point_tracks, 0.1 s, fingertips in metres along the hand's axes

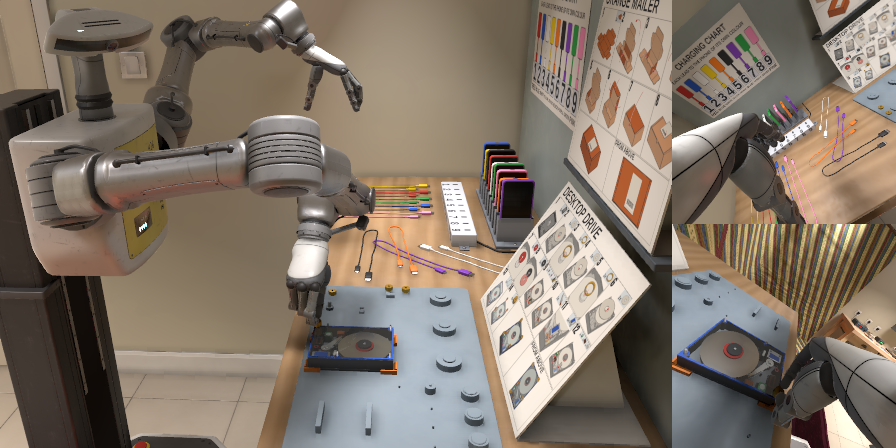R -39 178 1172, 2 94 34, -25 34 -91, 1, tips 18 38 122, 19 62 123, 7 48 70, -11 46 62. L -11 -292 1567, 3 93 38, -100 -1 9, 104, tips 9 10 133, 25 -112 135, 6 -113 135, -11 -113 131. Base. Camera 662, -2 -92 -38
0: (311.9, 259.5, 1.131)
1: (315.3, 316.5, 1.182)
2: (312.1, 321.8, 1.163)
3 thumb: (0.018, 0.038, 0.122)
4 index: (0.019, 0.062, 0.123)
5 middle: (0.007, 0.048, 0.070)
6 ring: (-0.011, 0.046, 0.062)
10: (328.9, 55.2, 1.522)
11: (305.7, 105.2, 1.573)
12: (355.5, 104.7, 1.562)
13 thumb: (0.009, 0.010, 0.133)
14 index: (0.025, -0.112, 0.135)
15 middle: (0.006, -0.113, 0.135)
16 ring: (-0.011, -0.113, 0.131)
base: (0.000, 0.000, 0.000)

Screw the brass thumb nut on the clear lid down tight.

0: (314.7, 260.8, 1.130)
1: (319.0, 318.3, 1.179)
2: (311.1, 322.0, 1.166)
3 thumb: (0.019, 0.049, 0.118)
4 index: (0.020, 0.054, 0.119)
5 middle: (0.007, 0.048, 0.068)
6 ring: (-0.012, 0.047, 0.061)
10: (329.3, 55.1, 1.521)
11: (306.0, 105.2, 1.572)
12: (355.8, 104.7, 1.561)
